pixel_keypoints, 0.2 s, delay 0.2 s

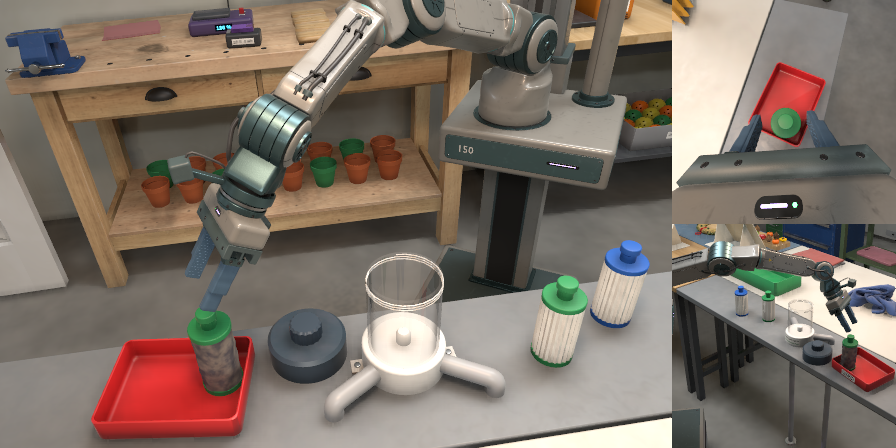R -173 79 706, -45 84 29, -46 -50 73, 62. Camera 650, -6 -82 -57

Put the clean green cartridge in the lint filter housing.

R456430475441584481411534479
